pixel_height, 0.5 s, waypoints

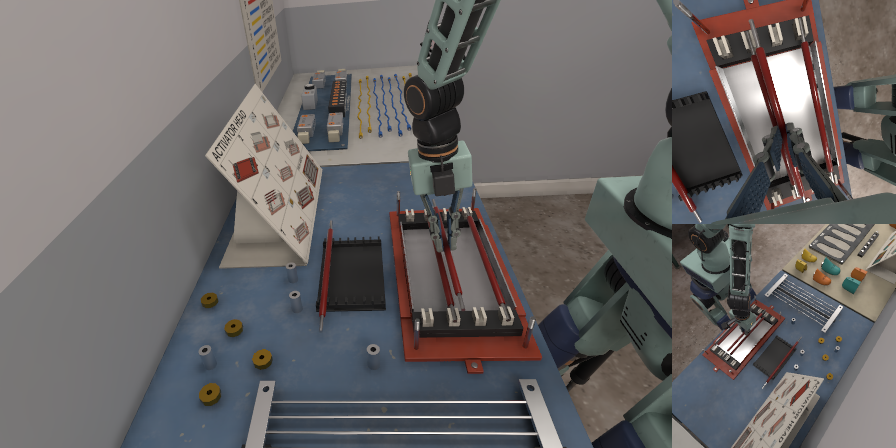R 167 482 613, 13 99 -1, 99 -13 -5, 10. Base. Camera 564, -5 57 82, 100 8 0

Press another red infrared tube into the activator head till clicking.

R461241075500500496490 B500500500
